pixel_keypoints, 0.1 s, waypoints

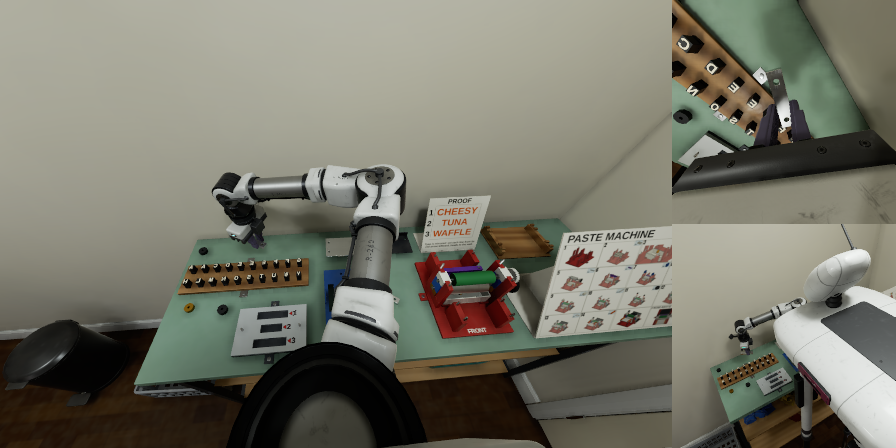R -252 57 719, 2 63 78, 39 -72 57, 17. Base. Camera 656, 0 -68 -73

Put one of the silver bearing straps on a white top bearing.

R438489468444531474449522466 B500501500
